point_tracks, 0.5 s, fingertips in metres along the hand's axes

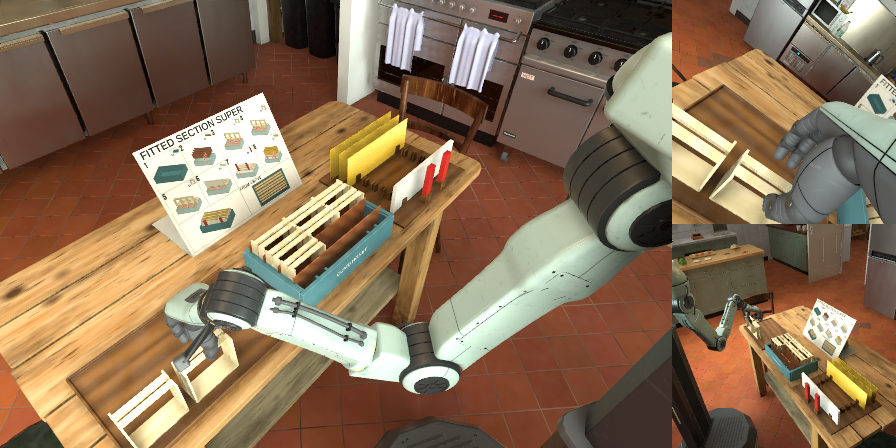R -256 220 810, -4 71 70, -76 -48 44, 44, tips 20 24 149, 31 88 150, 8 88 150, -13 49 80. Base. Camera 871, 2 -72 -69
0: (185.1, 303.7, 0.726)
1: (208.8, 351.6, 0.796)
2: (187.2, 331.0, 0.824)
3 thumb: (0.020, 0.024, 0.149)
4 index: (0.031, 0.088, 0.150)
5 middle: (0.008, 0.088, 0.150)
6 ring: (-0.013, 0.049, 0.080)
base: (0.000, 0.000, 0.000)

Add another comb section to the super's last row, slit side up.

0: (188.2, 311.2, 0.741)
1: (211.2, 357.6, 0.811)
2: (189.8, 337.2, 0.839)
6 ring: (-0.013, 0.049, 0.079)
